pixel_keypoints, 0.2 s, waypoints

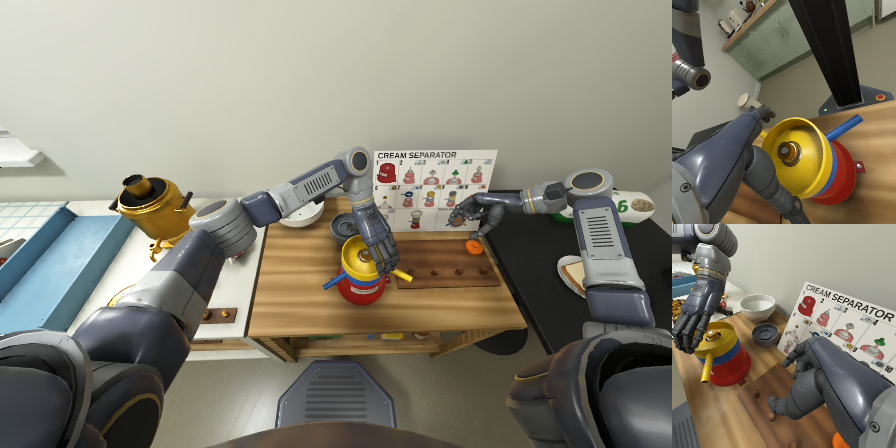R 341 8 600, -49 74 46, -52 -67 53, 32, tips 15 14 124, 15 79 125, 6 44 74, -10 40 66, -21 39 60. L 78 72 610, 1 62 78, -47 -69 55, 96, tips 15 36 107, 21 -129 107, 4 -130 109, -13 -130 105, -30 -123 86. Base. Head 0 52. Camera 712, 0 -61 -79

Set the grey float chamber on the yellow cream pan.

R662449499632512503618495495t500500500m500500500r500500499l500500500 L530481533509512507543544529t500500500i500500500m500500500r500499500l500499498 E501500
